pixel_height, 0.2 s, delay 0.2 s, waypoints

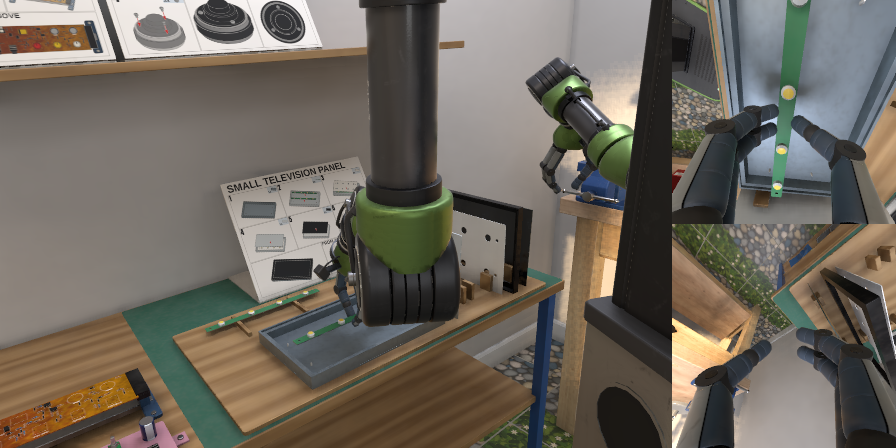R 481 303 1053, -1 97 24, -100 0 -3, 27, tips 0 -23 146, 12 22 147, -12 22 147. L 8 490 867, 2 100 -3, -58 4 81, 13, tips 0 16 145, 12 -14 146, -12 -14 146. Base. Camera 556, -2 33 94, 100 6 0

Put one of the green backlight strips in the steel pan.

R565182253500500500501t500500500i500500500m500500500 L364319058500500500487t500495498i500504499m500503500 B500501500
